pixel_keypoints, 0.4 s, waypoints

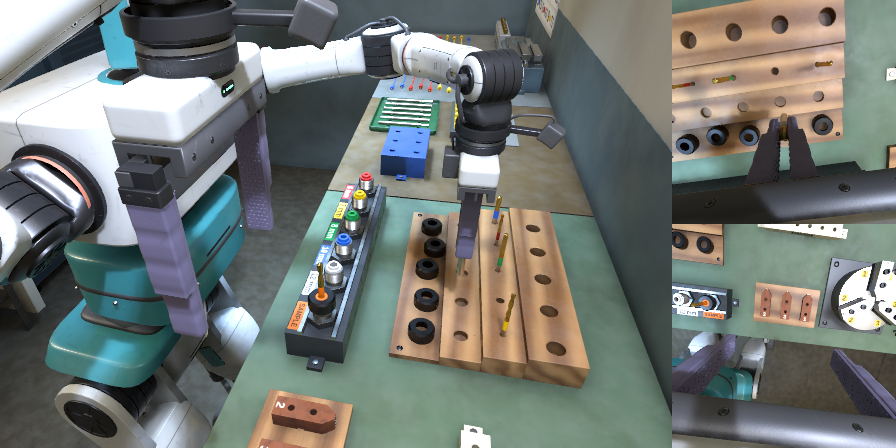R -92 32 403, 2 82 57, -25 56 -79, 128. L 196 34 719, 3 82 56, -23 56 -80, 11. Base. Camera 581, -2 -82 -57

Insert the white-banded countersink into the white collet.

R367359499 L525391477523505485526495474
